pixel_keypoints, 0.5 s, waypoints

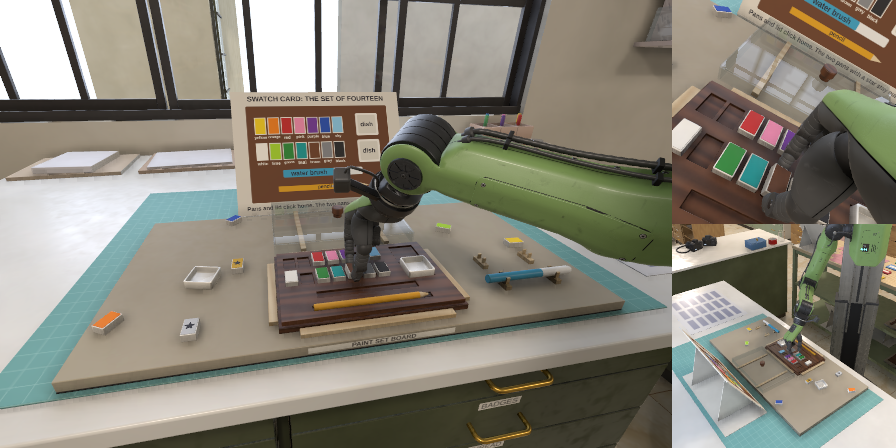R 27 64 518, -14 92 36, -19 -39 90, 16, tips 16 24 125, 15 66 125, 6 45 62, -10 43 56. Camera 337, 1 -90 -44

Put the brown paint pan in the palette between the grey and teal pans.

R530450500520570494513550506t500497500i500506500m500500500r500499500
